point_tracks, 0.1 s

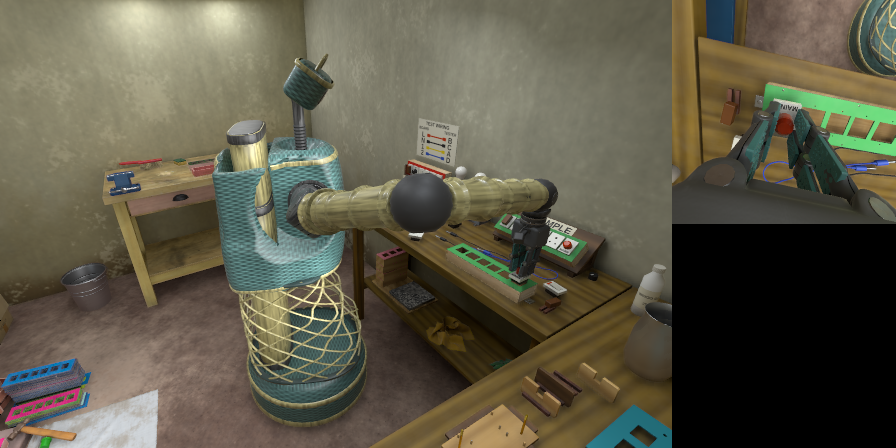R 553 128 1064, 4 89 44, -40 -39 83, 22. Base. Camera 1444, -4 -90 -44
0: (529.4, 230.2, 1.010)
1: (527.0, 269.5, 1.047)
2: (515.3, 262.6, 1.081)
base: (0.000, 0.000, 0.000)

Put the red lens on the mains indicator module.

0: (529.0, 232.2, 1.013)
1: (526.0, 271.0, 1.051)
2: (515.6, 264.7, 1.082)
